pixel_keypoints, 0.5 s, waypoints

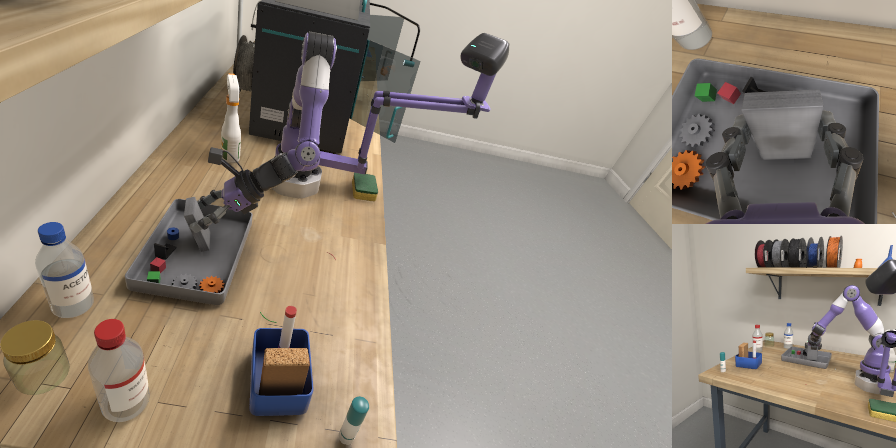R -284 -16 832, -87 46 15, -20 -63 75, 59. Camera 619, 19 -78 -60

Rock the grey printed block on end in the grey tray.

R428465535372504511373473502
